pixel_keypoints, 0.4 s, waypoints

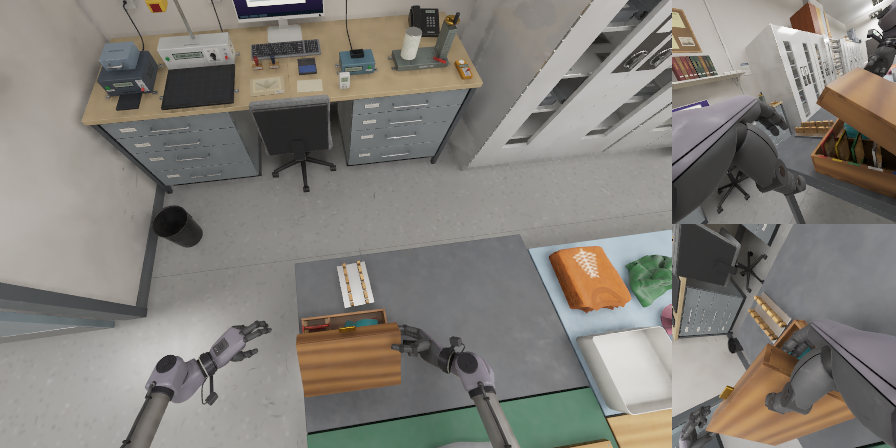R 180 351 790, -99 3 17, 16 -18 97, 57, tips 15 11 124, 24 83 125, 5 84 125, -11 40 66, -27 38 60. L -238 363 811, 57 16 81, -47 87 15, 73, tips 15 -3 124, 24 -91 126, 5 -91 126, -11 -40 66, -27 -37 60. Base. Camera 1864, 0 -41 -91

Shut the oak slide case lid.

R595661530556669531555652530t500500500i500500500m500499500r500500501l500500500 L389684500416691501431652499t499500500i500500500m500501500r500500500l500500500 B500500500
